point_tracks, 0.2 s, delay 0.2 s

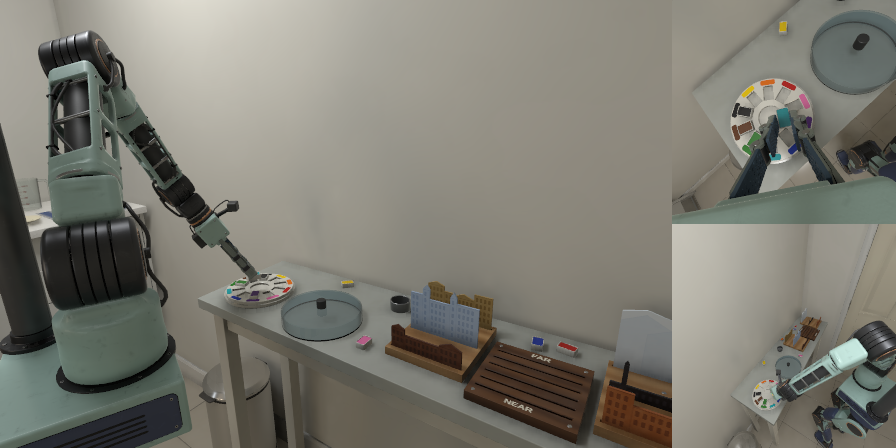R -237 121 1095, 53 73 43, 40 24 -89, 21. Base. Camera 504, -4 -96 -28
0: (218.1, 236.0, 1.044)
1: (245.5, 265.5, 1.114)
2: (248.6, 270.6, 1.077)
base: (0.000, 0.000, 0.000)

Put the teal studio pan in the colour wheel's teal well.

0: (202.9, 241.7, 1.084)
1: (231.2, 271.2, 1.145)
2: (231.8, 276.0, 1.112)
